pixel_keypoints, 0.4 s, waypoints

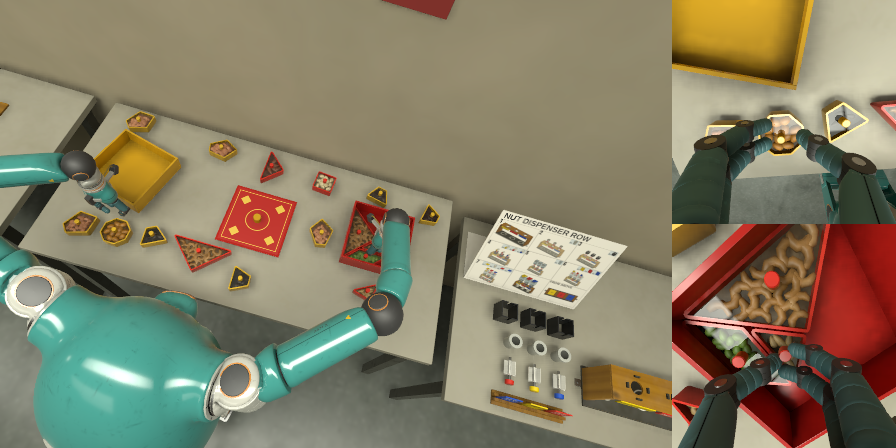R 135 77 1278, -12 36 92, 75 -58 32, 0, tips 0 -10 144, 12 12 147, -12 1 142. L -651 -43 1149, -14 42 90, 92 39 -4, 26, tips 0 22 146, 12 -21 146, -12 -20 146. Base. Camera 1208, 14 -42 -89

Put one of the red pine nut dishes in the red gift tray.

R549515498537537497543529500t500496500i500504500m500504500 L263447500288482500272471500t500501500i500500500m500500500 B500500500
